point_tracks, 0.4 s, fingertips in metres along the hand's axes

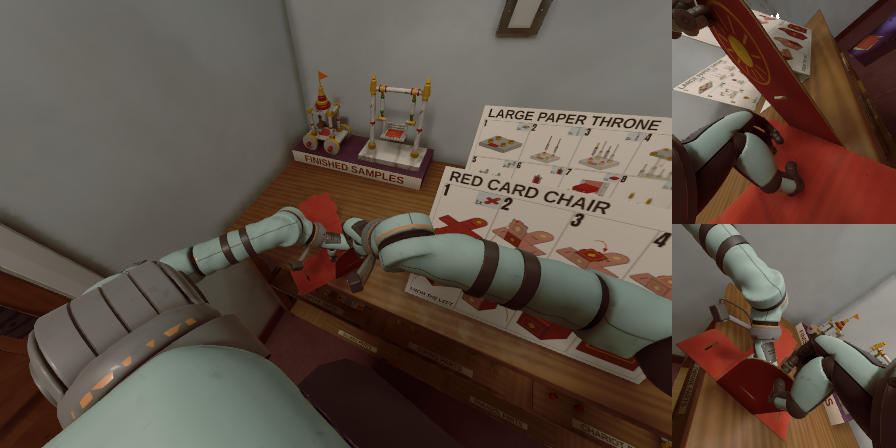R 38 50 503, 1 51 86, -49 -75 45, 0, tips 15 27 90, 17 38 89, 5 37 55. L 34 93 639, 29 59 76, -95 25 17, 18, tips 14 -18 91, 14 -61 92, 5 -37 62. Base. Head 39 44. Camera 558, -10 -63 -77
0: (356.1, 216.2, 0.400)
1: (355.0, 250.0, 0.499)
2: (350.1, 242.6, 0.508)
3 thumb: (0.015, 0.027, 0.090)
4 index: (0.017, 0.038, 0.089)
5 middle: (0.005, 0.037, 0.055)
10: (334.7, 232.8, 0.548)
11: (340.9, 258.8, 0.642)
12: (354.2, 255.6, 0.636)
13 thumb: (0.014, -0.018, 0.091)
14 index: (0.014, -0.061, 0.092)
15 middle: (0.005, -0.037, 0.062)
base: (0.000, 0.000, 0.000)
head: (0.681, 0.769)

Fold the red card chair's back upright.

0: (352.1, 212.9, 0.415)
1: (355.2, 251.3, 0.505)
2: (350.4, 244.5, 0.516)
3 thumb: (0.017, 0.041, 0.083)
4 index: (0.019, 0.028, 0.082)
5 middle: (0.005, 0.038, 0.053)
10: (334.5, 233.6, 0.552)
11: (340.1, 259.5, 0.646)
12: (355.0, 255.9, 0.639)
13 thumb: (0.013, -0.013, 0.093)
14 index: (0.014, -0.060, 0.092)
